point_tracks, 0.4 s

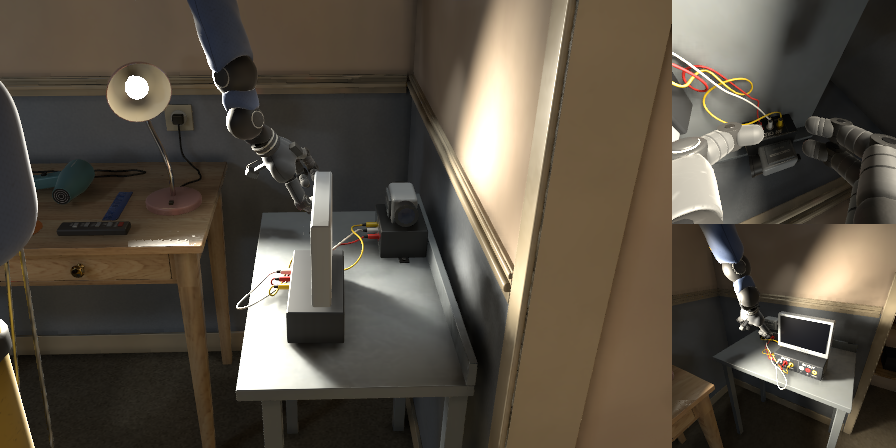R -52 -72 1534, 51 53 68, -10 -75 65, 47, tips 0 -35 159, 15 34 160, -15 34 160. Base. Camera 787, 0 -89 -46
0: (283.6, 161.4, 1.452)
1: (313.9, 202.3, 1.512)
2: (311.6, 181.6, 1.556)
3: (0.000, -0.035, 0.159)
4: (0.015, 0.034, 0.160)
5: (-0.015, 0.034, 0.160)
base: (0.000, 0.000, 0.000)

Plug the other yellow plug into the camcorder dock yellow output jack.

0: (284.4, 161.9, 1.452)
1: (314.7, 202.9, 1.511)
2: (312.4, 182.1, 1.555)
